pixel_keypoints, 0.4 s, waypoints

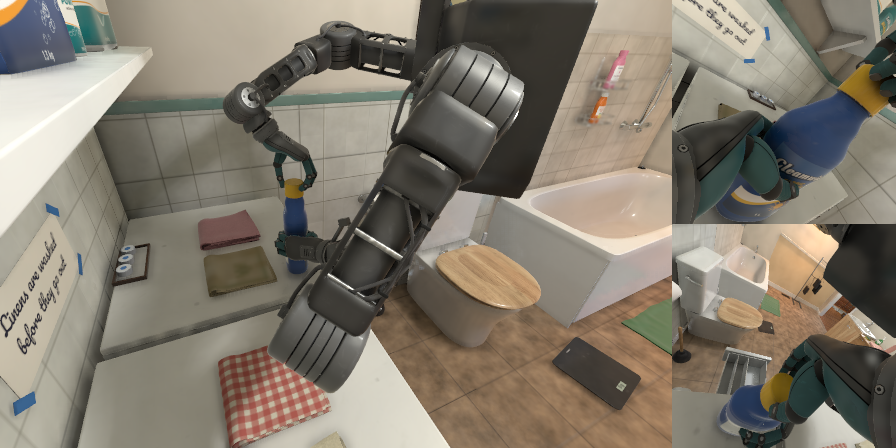R -106 -106 801, -3 85 53, 100 2 3, 41, tips 14 15 124, 21 72 125, 3 72 125, -12 65 121. L -114 29 877, -24 -25 94, 97 -11 22, 53, tips 12 -13 124, 21 -81 126, 4 -81 125, -12 -83 121. Base. Camera 1439, 3 -86 -52

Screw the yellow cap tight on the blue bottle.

R458370499454435516465443481t503533491i499479494m501487496r500500500 L465534500469511498448515502t503464491i500520497m500512497r500504500 B500500500
